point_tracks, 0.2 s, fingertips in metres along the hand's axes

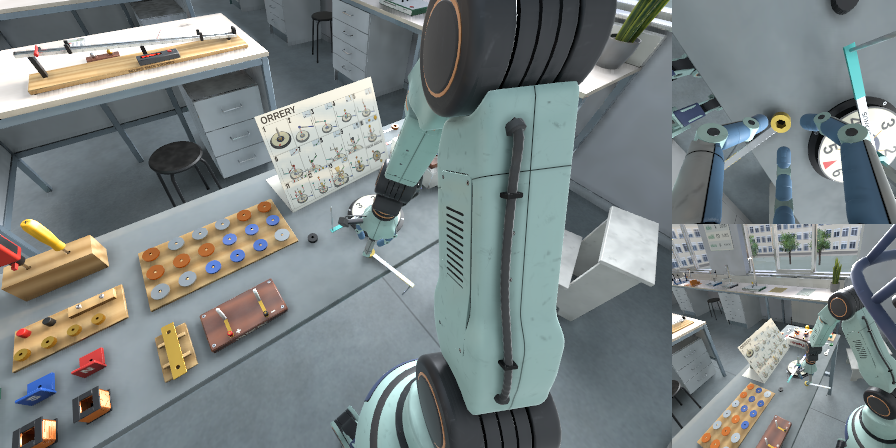R 92 53 774, -12 55 83, 35 -75 55, 43, tips 0 -29 147, 26 15 147, -26 14 147. Base. Camera 1541, 0 -63 -78
0: (379.7, 217.4, 0.674)
1: (365.3, 251.7, 0.756)
2: (372.0, 233.4, 0.791)
3 thumb: (0.000, -0.029, 0.147)
4 index: (0.026, 0.015, 0.147)
5 middle: (-0.026, 0.014, 0.147)
base: (0.000, 0.000, 0.000)

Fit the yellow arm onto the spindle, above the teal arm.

0: (378.8, 221.1, 0.681)
1: (365.3, 254.0, 0.766)
2: (372.1, 235.5, 0.799)
4 index: (0.025, 0.014, 0.147)
